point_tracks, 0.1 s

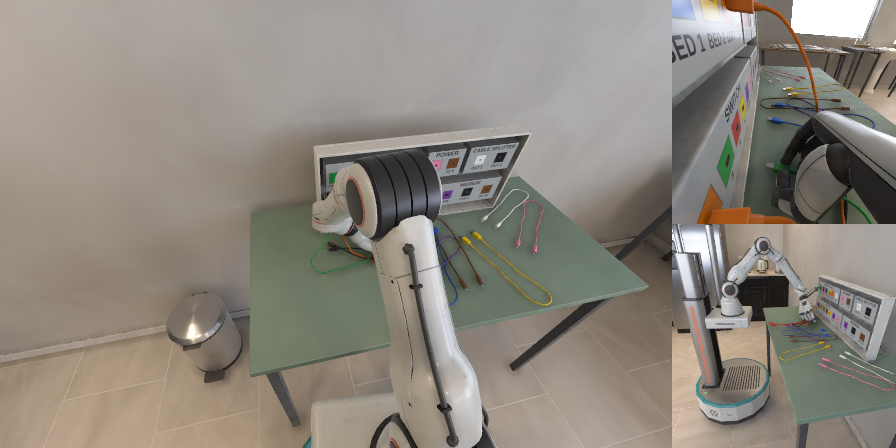R 140 47 986, 10 28 95, 98 14 -15, 0, tips 24 52 154, 26 80 157, 9 62 94, -14 58 84, -31 58 76. Base. Camera 731, 0 -72 -70
0: (375.8, 227.4, 0.872)
1: (371.8, 236.0, 0.988)
2: (377.4, 236.8, 0.985)
3: (0.024, 0.052, 0.154)
4: (0.026, 0.080, 0.157)
5: (0.009, 0.062, 0.094)
6: (-0.014, 0.058, 0.084)
7: (-0.031, 0.058, 0.076)
base: (0.000, 0.000, 0.000)

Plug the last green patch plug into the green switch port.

0: (376.1, 222.7, 0.859)
1: (372.0, 231.9, 0.975)
2: (377.7, 232.7, 0.972)
3: (0.028, 0.077, 0.140)
4: (0.032, 0.055, 0.140)
5: (0.009, 0.062, 0.091)
6: (-0.014, 0.059, 0.081)
7: (-0.030, 0.059, 0.073)
